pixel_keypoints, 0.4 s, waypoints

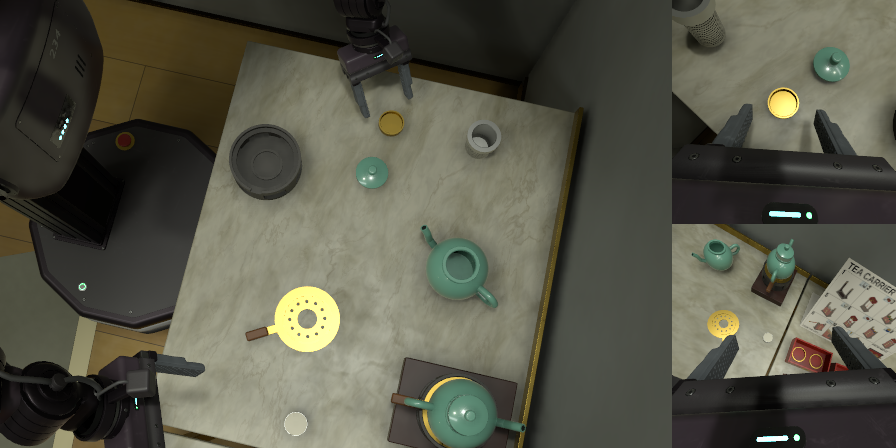R -162 230 962, 67 23 70, 23 84 -49, 110. L 87 -216 1406, 24 68 69, -91 41 -9, 72. Base. Camera 1393, 1 -20 -98

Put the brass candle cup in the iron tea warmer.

R277774500356710500372860500 L539256518530354517576324517 B500500500
